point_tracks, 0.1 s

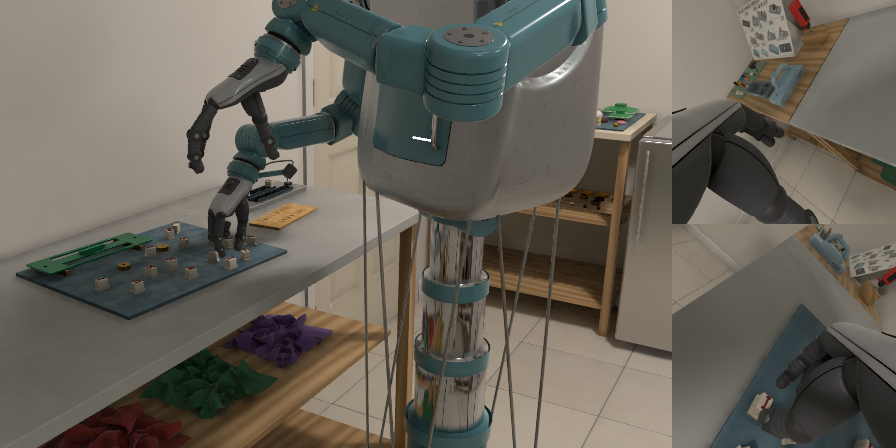R -208 47 1505, 0 95 31, -60 25 -76, 15, tips 15 25 124, 15 68 126, 6 43 74. L -140 -94 1065, 0 95 31, 84 -17 52, 96, tips 15 12 123, 21 -106 124, 4 -106 125. Base. Camera 1406, 0 -95 -31
0: (226.2, 187.8, 1.468)
1: (235.1, 244.3, 1.518)
2: (222.5, 249.2, 1.491)
3: (0.015, 0.025, 0.124)
4: (0.015, 0.068, 0.126)
5: (0.006, 0.043, 0.074)
10: (230.8, 68.1, 1.029)
11: (271.3, 150.7, 1.095)
12: (195.4, 160.7, 1.035)
13: (0.015, 0.012, 0.123)
14: (0.021, -0.106, 0.124)
15: (0.004, -0.106, 0.125)
base: (0.000, 0.000, 0.000)

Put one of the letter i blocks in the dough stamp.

0: (226.1, 192.2, 1.471)
1: (234.0, 248.9, 1.520)
2: (223.3, 253.1, 1.497)
3: (0.015, 0.030, 0.125)
4: (0.015, 0.062, 0.126)
10: (230.8, 68.1, 1.029)
11: (271.3, 150.8, 1.095)
12: (195.4, 160.8, 1.035)
